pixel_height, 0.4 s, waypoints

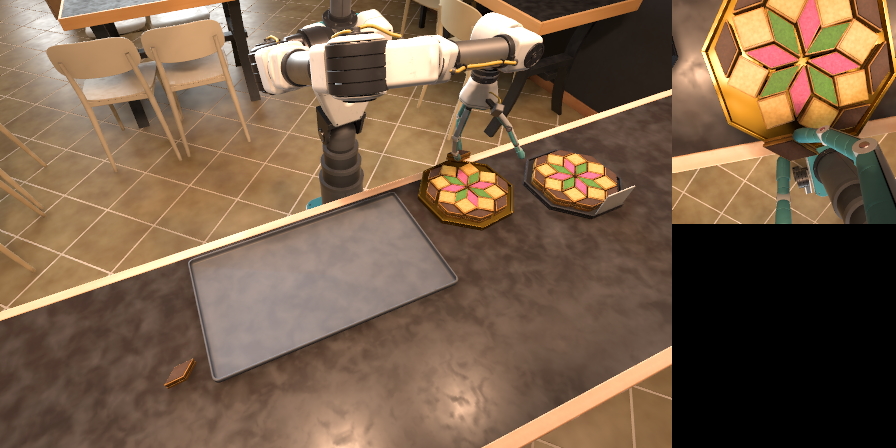R 306 667 791, -2 100 -5, -95 -1 30, 105, tips 0 -138 177, 16 9 202, -17 9 202. Base. Camera 721, -3 77 64, 100 4 0

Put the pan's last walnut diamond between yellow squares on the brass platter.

R463151055500500499497t500501500i497499499m503500499 B500500500
